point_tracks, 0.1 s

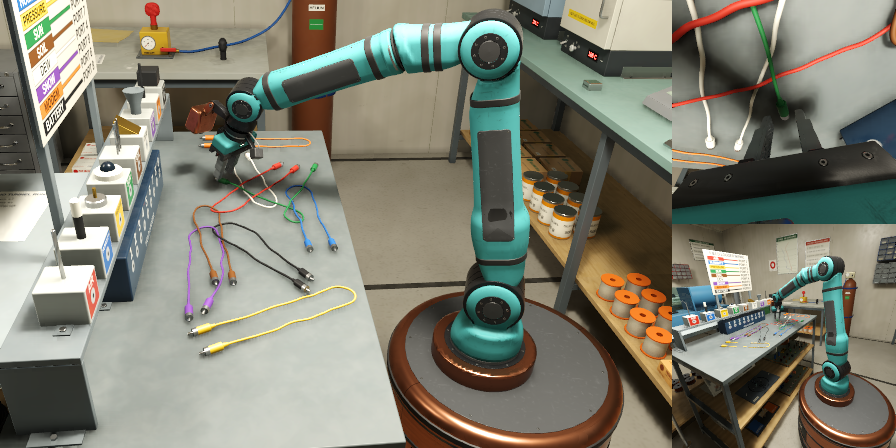R -283 -134 1552, -36 67 65, -56 40 -73, 32. Base. Camera 1521, 4 -86 -51
0: (235.3, 133.6, 1.474)
1: (230.1, 166.5, 1.571)
2: (215.9, 173.3, 1.534)
base: (0.000, 0.000, 0.000)

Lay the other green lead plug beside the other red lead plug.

0: (236.1, 141.7, 1.484)
1: (230.9, 173.9, 1.581)
2: (216.8, 180.9, 1.543)
